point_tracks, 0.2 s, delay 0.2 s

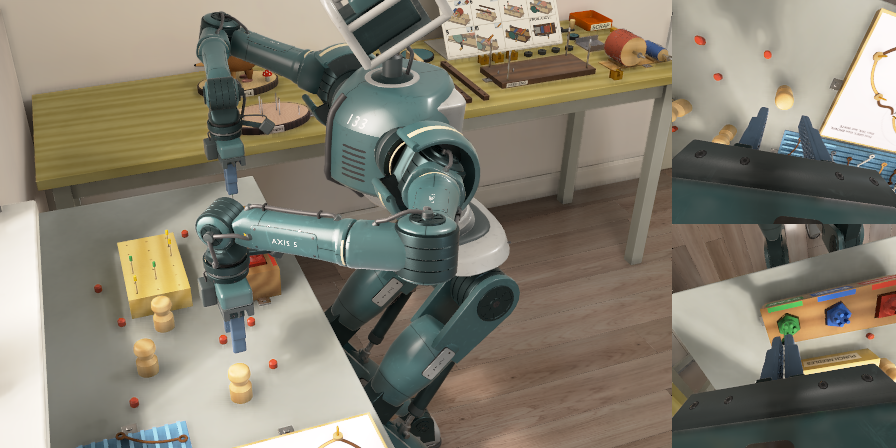R -216 -77 1718, 3 85 53, 33 49 -80, 4. L -160 175 1312, 2 84 53, 34 50 -80, 44. Base. Camera 970, -2 -85 -53
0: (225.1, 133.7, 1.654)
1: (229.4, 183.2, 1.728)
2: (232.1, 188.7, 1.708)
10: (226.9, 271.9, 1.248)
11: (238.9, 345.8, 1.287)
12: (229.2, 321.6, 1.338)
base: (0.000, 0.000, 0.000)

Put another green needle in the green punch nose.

0: (226.3, 147.9, 1.670)
1: (229.7, 194.7, 1.750)
2: (234.0, 203.6, 1.718)
10: (226.8, 271.9, 1.248)
11: (238.8, 345.8, 1.287)
12: (229.1, 321.7, 1.338)
